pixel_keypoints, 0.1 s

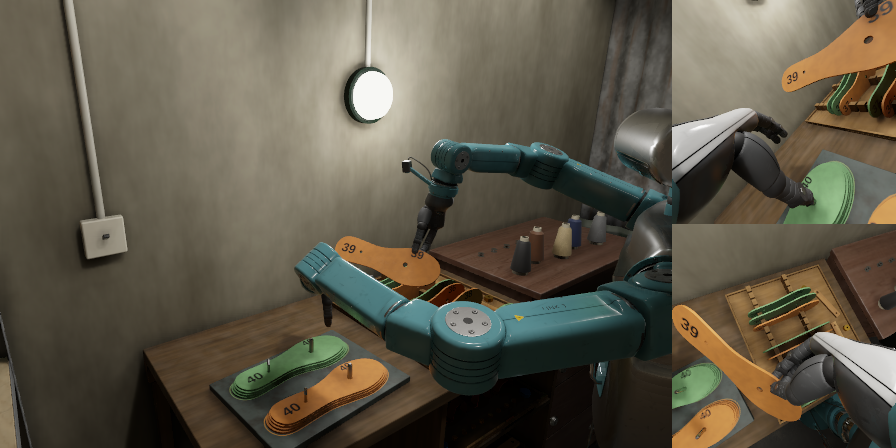R 183 59 1069, -44 86 -26, 28 40 87, 0, tips 16 39 124, 24 53 125, 6 53 125. L -28 168 998, 4 80 60, 23 58 -78, 83, tips 16 2 124, 24 -96 126, 7 -96 125. Base. Camera 614, 0 -95 -30

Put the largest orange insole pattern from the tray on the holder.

R601473493578537490580543490t502515494i498491496m499493496 L500531492507617513509554504t499500500i500500500m500500500 B500500500
